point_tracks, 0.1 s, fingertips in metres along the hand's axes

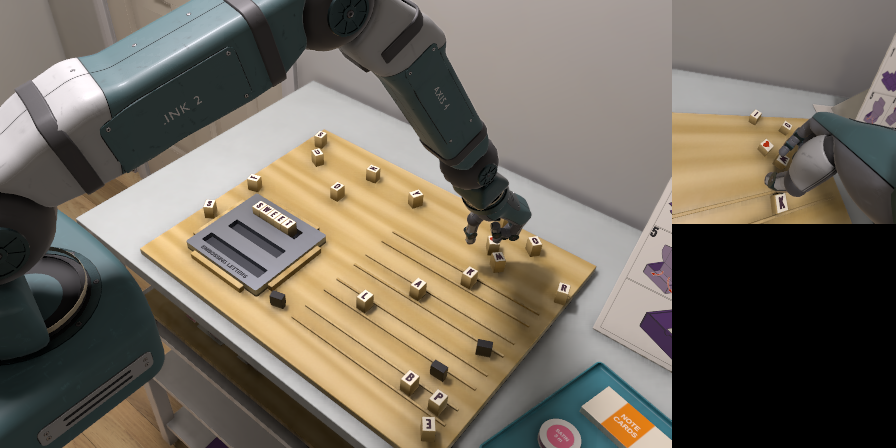R 240 21 1075, -20 57 80, 97 -1 24, 18, tips 15 24 125, 15 70 125, 7 44 74. Base. Camera 1627, -1 -74 -68
0: (515.3, 191.1, 0.979)
1: (473.7, 236.5, 1.070)
2: (495.2, 236.2, 1.080)
3 thumb: (0.015, 0.024, 0.125)
4 index: (0.015, 0.070, 0.125)
5 middle: (0.007, 0.044, 0.074)
base: (0.000, 0.000, 0.000)

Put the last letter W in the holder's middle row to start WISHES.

0: (530.5, 197.5, 0.978)
1: (487.7, 241.7, 1.070)
2: (509.5, 241.9, 1.078)
